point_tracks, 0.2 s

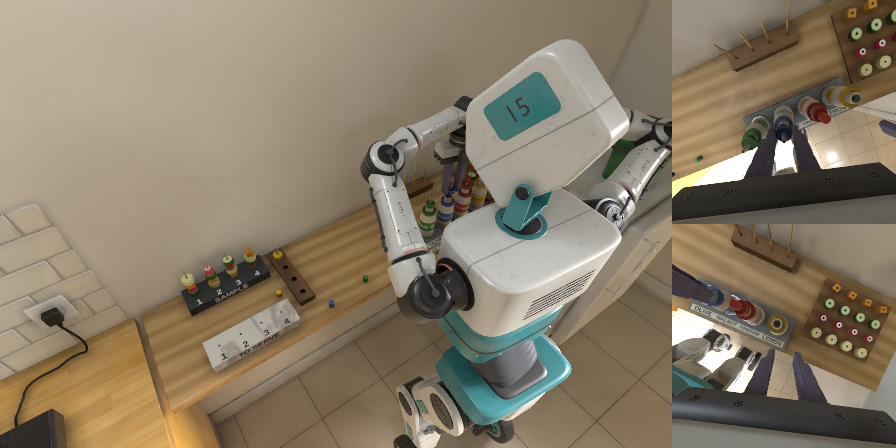R 533 -160 1201, -6 63 77, 67 -55 50, 34. L 349 -110 1171, 4 70 71, 95 -24 18, 28. Base. Camera 921, -4 -70 -71
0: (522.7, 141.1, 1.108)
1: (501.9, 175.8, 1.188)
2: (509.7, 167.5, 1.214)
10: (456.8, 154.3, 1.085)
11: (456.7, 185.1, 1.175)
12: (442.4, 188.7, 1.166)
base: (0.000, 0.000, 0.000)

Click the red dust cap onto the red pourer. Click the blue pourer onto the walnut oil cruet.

0: (522.6, 141.1, 1.108)
1: (501.9, 175.8, 1.188)
2: (509.7, 167.5, 1.214)
10: (455.8, 157.7, 1.092)
11: (451.9, 189.0, 1.180)
12: (445.6, 190.6, 1.176)
